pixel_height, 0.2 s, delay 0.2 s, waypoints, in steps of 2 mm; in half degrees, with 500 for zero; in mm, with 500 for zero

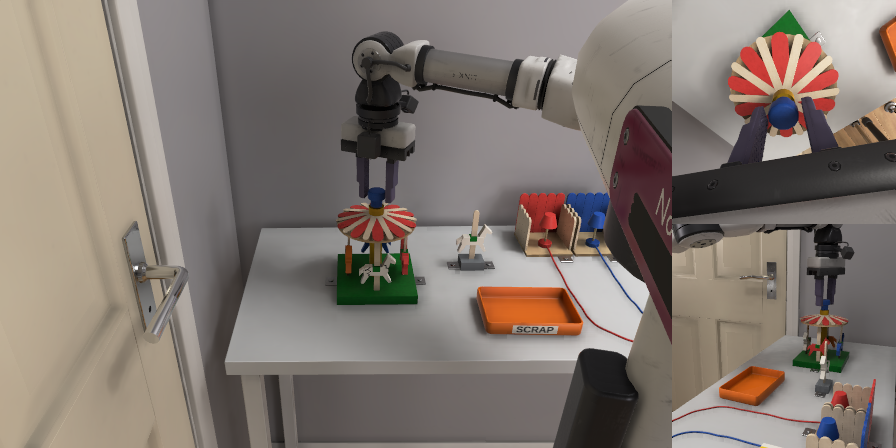R 61 400 841, 0 100 0, 89 0 -46, 37. Camera 1383, -1 48 88, 100 2 0

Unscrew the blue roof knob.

R376191492501629500494
